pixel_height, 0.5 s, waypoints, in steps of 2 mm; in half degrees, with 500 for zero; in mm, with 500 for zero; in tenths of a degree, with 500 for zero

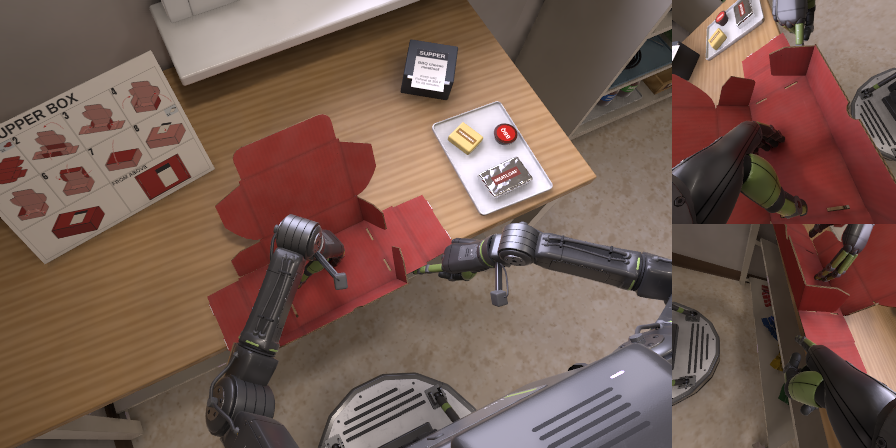R 283 1127 336, 22 97 -6, -94 23 25, 0, tips 29 83 80, 27 144 97, 6 40 64, -10 38 59, -13 28 93. L -34 1069 331, -30 92 -24, -69 -38 -61, 88, tips 15 5 124, 21 -99 125, 4 -99 125, -13 -99 121, -28 -99 105. Base. Camera 1885, 1 92 38, 100 -1 0

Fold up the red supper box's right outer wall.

R464267395500500500500t500500500i495502496m500499501r500500500l501500500 L314276402495500504503t500501500i500498500m501498501r500500500l500500500 B500500500
